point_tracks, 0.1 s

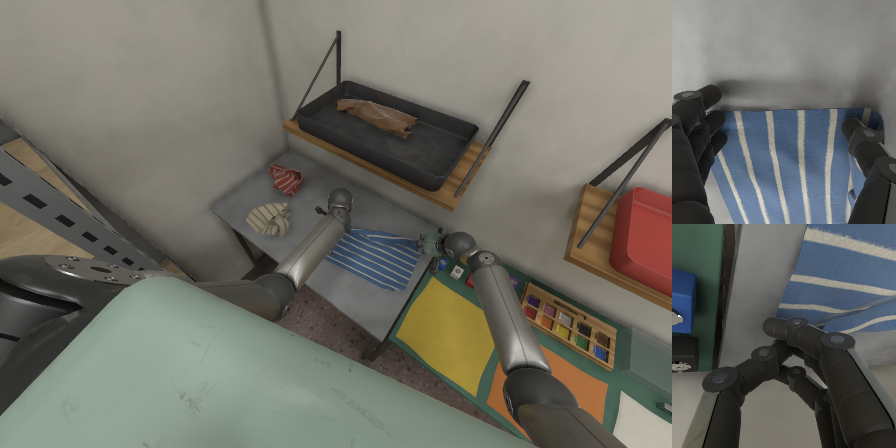R 325 79 893, -5 9 100, -97 -23 -3, 0, tips 0 -3 143, 23 -7 142, 0 9 149, -23 -9 142. L 1 56 936, -5 55 83, 64 -62 45, 104, tips 0 62 145, 23 -60 147, 0 -60 146, -23 -61 147. Base. Head 23 54. Camera 814, 0 -58 -82
0: (439.2, 244.6, 0.774)
1: (426.3, 245.1, 0.893)
2: (421.0, 243.9, 0.893)
3: (0.000, -0.003, 0.143)
4: (0.023, -0.007, 0.142)
5: (0.000, 0.009, 0.149)
6: (-0.023, -0.009, 0.142)
10: (337.2, 220.1, 0.836)
11: (345.4, 227.5, 0.964)
12: (324.6, 248.3, 0.908)
13: (0.000, 0.062, 0.145)
14: (0.023, -0.060, 0.147)
15: (0.000, -0.060, 0.146)
16: (-0.023, -0.061, 0.147)
base: (0.000, 0.000, 0.000)
head: (0.397, 0.950)

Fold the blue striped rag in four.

0: (439.3, 244.6, 0.774)
1: (426.3, 245.1, 0.893)
2: (421.0, 243.9, 0.893)
3: (0.000, 0.013, 0.134)
4: (0.023, -0.007, 0.141)
5: (0.000, -0.009, 0.140)
6: (-0.023, -0.009, 0.141)
10: (338.4, 218.2, 0.838)
11: (345.6, 227.2, 0.966)
12: (325.0, 247.4, 0.904)
head: (0.395, 0.948)
